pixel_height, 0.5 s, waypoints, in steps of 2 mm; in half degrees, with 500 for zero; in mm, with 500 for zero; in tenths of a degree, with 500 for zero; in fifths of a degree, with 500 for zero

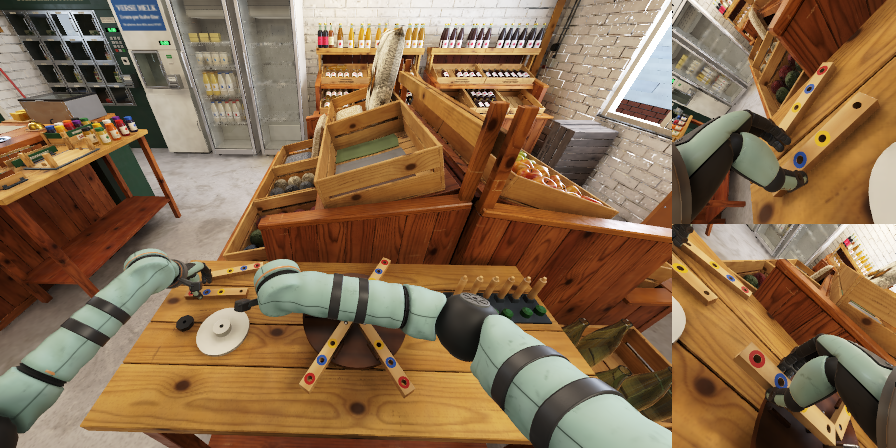R -95 499 348, 1 100 0, 4 0 100, 18, tips 12 23 104, 17 54 105, 4 55 105. L -366 556 434, 0 100 0, 4 0 -100, 38, tips 13 -14 105, 18 -65 105, 3 -65 105. Base. Head 1 32. Camera 1412, 0 61 79, 100 0 0

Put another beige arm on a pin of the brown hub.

R295304451500501498485t503523492i500484494m500493497 L205291417500500500484t500492500i500509500m500509500 B500500500
